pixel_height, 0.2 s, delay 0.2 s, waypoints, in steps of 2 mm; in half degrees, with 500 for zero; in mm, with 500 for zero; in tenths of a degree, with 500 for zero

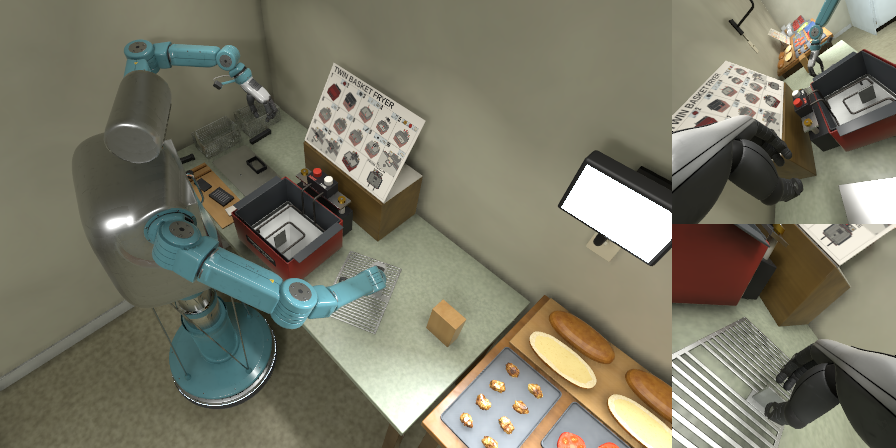R 118 1279 756, 0 100 0, 40 0 92, 30, tips 15 24 124, 21 69 125, 4 69 125. L -268 1006 1286, 1 100 0, -92 0 40, 30, tips 15 -25 124, 21 -69 125, 4 -69 125. Base. Camera 2139, -1 78 62, 100 1 0

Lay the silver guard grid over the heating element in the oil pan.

R373287421500499500499t500500500i500500500m500500500 L261115566500499500501t500500500i500500500m500500500 B500500500
